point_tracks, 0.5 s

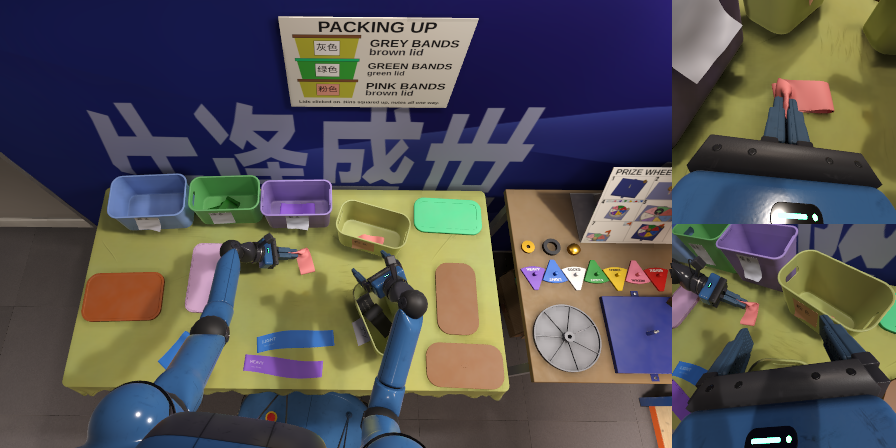R 102 121 1338, -43 -38 82, 84 -50 21, 94. L -149 104 1555, 82 8 57, 17 91 -37, 7. Base. Camera 2247, 0 -38 -93
0: (390.6, 283.4, 1.240)
1: (353.4, 273.6, 1.327)
2: (384.9, 253.8, 1.350)
10: (260.4, 251.8, 1.486)
11: (292.6, 256.8, 1.550)
12: (291.5, 249.6, 1.560)
base: (0.000, 0.000, 0.000)

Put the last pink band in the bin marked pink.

0: (390.7, 283.2, 1.241)
1: (353.4, 273.5, 1.327)
2: (384.9, 253.7, 1.351)
10: (256.3, 242.8, 1.406)
11: (290.5, 248.2, 1.469)
12: (289.5, 241.2, 1.478)
